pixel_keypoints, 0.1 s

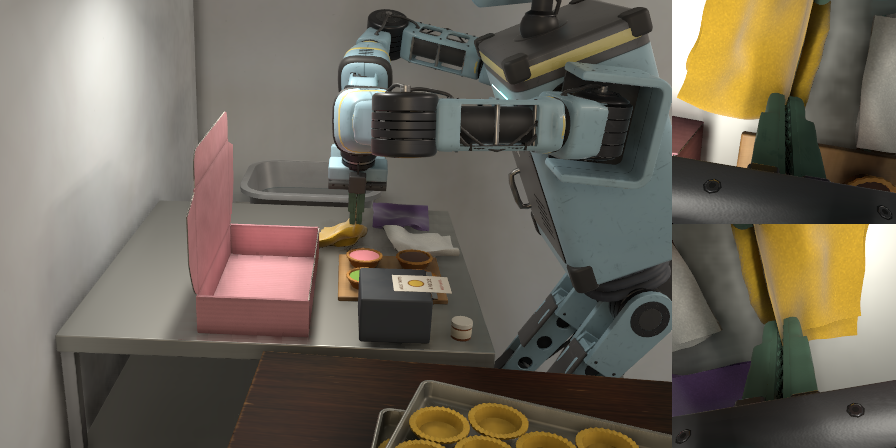R 41 -41 1587, -4 99 16, -100 -5 2, 2. L 40 -12 1508, -2 85 52, 100 4 -2, 2. Base. Camera 580, 3 -94 -35

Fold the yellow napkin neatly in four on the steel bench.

R521381500522467500514466500 L521406500522487500514486500
